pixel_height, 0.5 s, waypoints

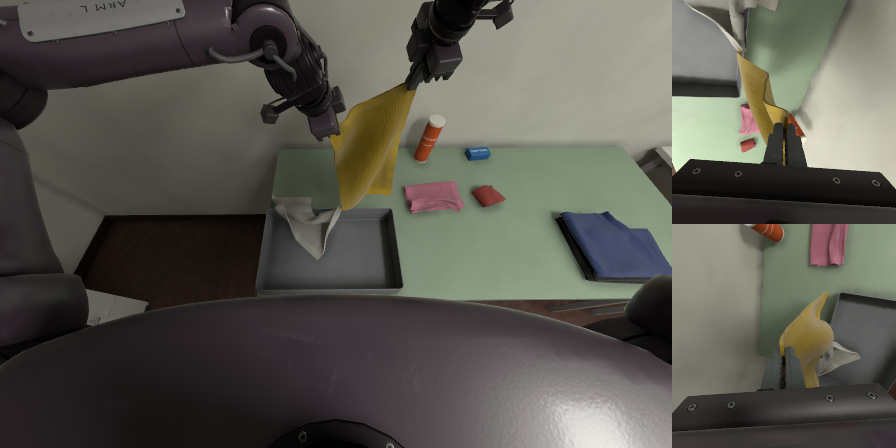R 166 288 502, -9 91 39, 22 40 -89, 4. L -4 357 443, 28 85 45, -21 -41 89, 3. Base. Head 0 62. Camera 851, 0 89 47, 100 0 0

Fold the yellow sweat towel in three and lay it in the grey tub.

R410077563502497501502 L334124494502497500497 B500500500
